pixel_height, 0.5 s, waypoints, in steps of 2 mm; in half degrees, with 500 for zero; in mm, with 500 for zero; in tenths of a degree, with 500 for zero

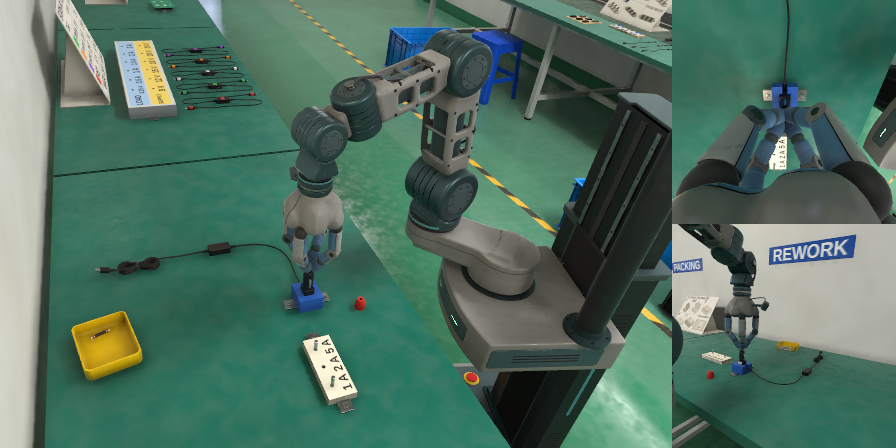R 8 637 762, 0 100 0, 92 0 -39, 0, tips 0 -8 159, 11 0 158, 0 11 158, -9 0 158. Base. Camera 1543, 5 58 81, 100 -9 0

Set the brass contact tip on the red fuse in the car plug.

R308260453500500500530t500483499i513500500m500514499r486500500 B500500500
